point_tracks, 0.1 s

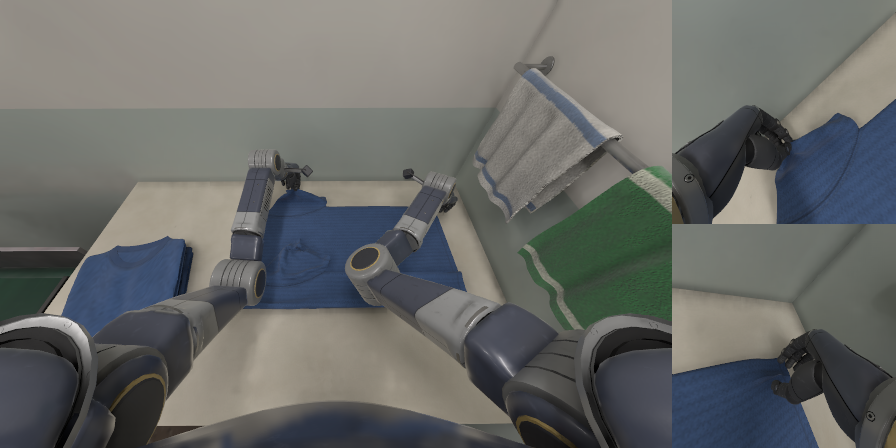R 334 -51 794, 1 57 82, 72 -58 39, 28, tips 15 25 125, 21 69 126, 3 68 126, -13 69 122, -28 70 110. L -149 -128 811, 0 58 82, -17 80 -57, 0, tips 17 -48 121, 22 -59 126, 4 -53 124, -12 -50 122, -28 -52 109. Base. Head 0 54. Camera 1454, 0 -58 -82
0: (442.3, 184.4, 0.696)
1: (425.5, 212.3, 0.785)
2: (433.0, 204.8, 0.804)
3: (0.015, 0.025, 0.125)
4: (0.021, 0.069, 0.126)
5: (0.003, 0.068, 0.126)
6: (-0.013, 0.069, 0.122)
7: (-0.028, 0.070, 0.110)
10: (288.3, 160.9, 0.713)
11: (293.2, 189.6, 0.806)
12: (294.7, 185.6, 0.817)
13: (0.017, -0.048, 0.121)
14: (0.022, -0.059, 0.126)
15: (0.004, -0.053, 0.124)
16: (-0.012, -0.050, 0.122)
17: (-0.028, -0.052, 0.109)
base: (0.000, 0.000, 0.000)
head: (0.000, 0.950)

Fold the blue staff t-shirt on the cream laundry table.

0: (441.4, 184.1, 0.698)
1: (423.9, 211.9, 0.788)
2: (433.7, 204.6, 0.805)
3: (0.015, 0.021, 0.125)
4: (0.021, 0.072, 0.126)
5: (0.004, 0.072, 0.126)
6: (-0.013, 0.073, 0.122)
7: (-0.028, 0.074, 0.109)
10: (288.3, 160.9, 0.713)
11: (293.2, 189.5, 0.806)
12: (294.7, 185.6, 0.817)
13: (0.018, -0.065, 0.111)
14: (0.020, -0.040, 0.118)
15: (0.004, -0.048, 0.122)
16: (-0.012, -0.051, 0.122)
